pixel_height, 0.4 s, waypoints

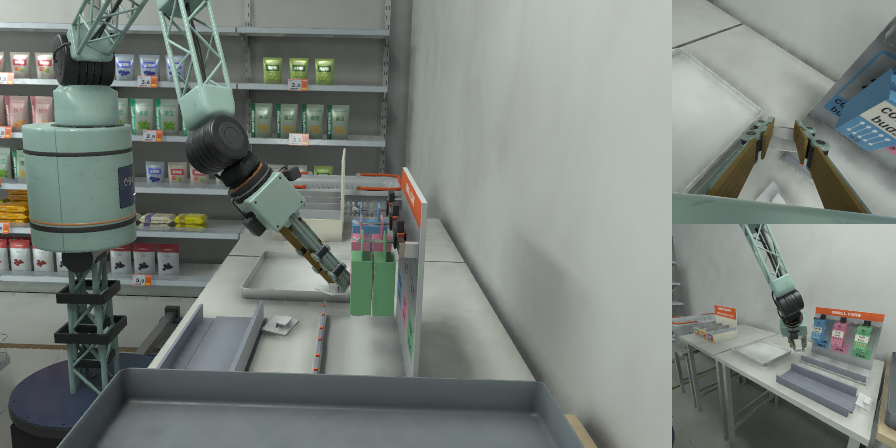R 7 374 1184, 63 75 18, 43 -14 -89, 39. Base. Camera 458, 0 22 97, 100 -2 0

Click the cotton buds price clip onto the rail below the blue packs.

R294270092500503507496 B500500500
